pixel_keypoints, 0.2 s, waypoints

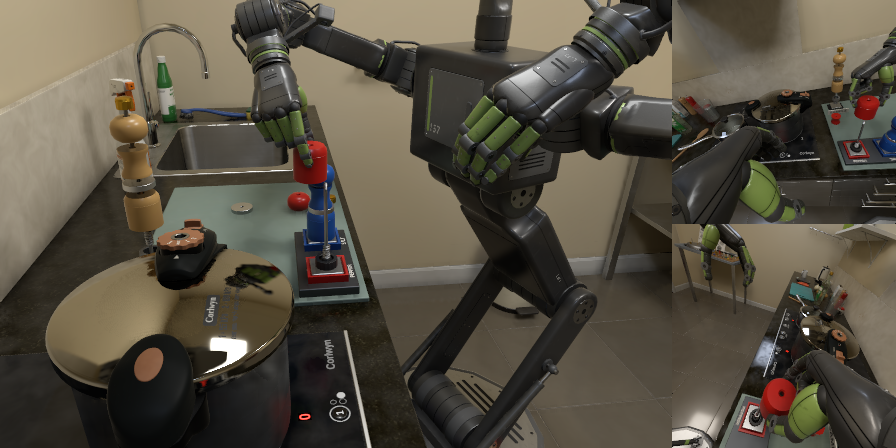R -42 -111 785, 34 84 42, -4 46 -89, 30, tips 16 15 124, 15 76 125, 7 45 62, -10 43 56, -22 42 51. L 180 -78 585, -17 68 71, 89 -20 40, 70, tips 15 -4 124, 21 -89 125, 4 -89 125, -13 -90 122, -27 -92 108. Base. Camera 487, 0 -90 -44

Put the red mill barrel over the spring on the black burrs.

R452282497482388489480399506t503530493i503471492m500500500r500500500l500500500 L703256500686389501623406498t500500500i500500500m500500500r500500500l500500500 B500500500
